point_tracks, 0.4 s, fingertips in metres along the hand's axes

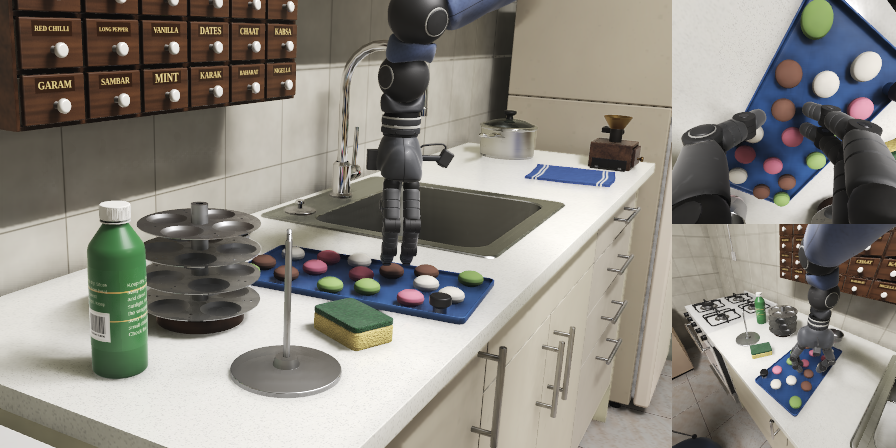R 91 34 1228, -4 97 25, 8 25 -96, 46, tips 0 -35 177, 15 33 178, -15 33 178. Camera 1307, 4 -97 -25
0: (397.2, 169.9, 1.198)
1: (389.8, 238.9, 1.260)
2: (396.0, 250.6, 1.196)
3 thumb: (0.000, -0.035, 0.177)
4 index: (0.015, 0.033, 0.178)
5 middle: (-0.015, 0.033, 0.178)

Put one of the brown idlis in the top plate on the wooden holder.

0: (395.6, 185.4, 1.206)
1: (388.2, 253.1, 1.268)
2: (394.6, 265.6, 1.204)
